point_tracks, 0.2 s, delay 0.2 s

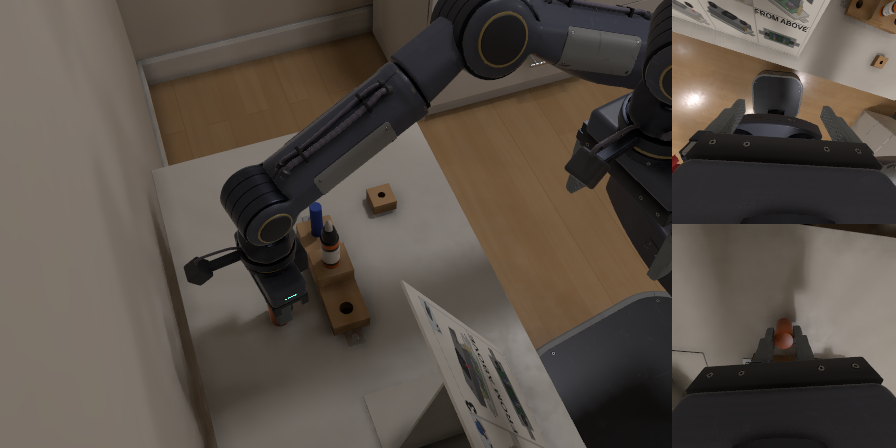R -77 109 1051, 3 58 81, -48 -70 52, 26. L 275 -2 768, 4 58 82, -49 -70 52, 110. Camera 951, -3 -58 -82
0: (267.8, 255.2, 0.953)
1: (284.9, 317.4, 1.039)
2: (269.7, 291.5, 1.062)
10: (653.3, 138.9, 0.670)
11: (574.3, 175.9, 0.802)
12: (663.8, 269.5, 0.734)

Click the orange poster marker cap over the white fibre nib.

0: (268.6, 222.1, 0.908)
1: (283.5, 285.3, 0.998)
2: (273.2, 268.1, 1.013)
10: (653.4, 139.0, 0.670)
11: (574.2, 175.9, 0.802)
12: (663.7, 269.6, 0.734)
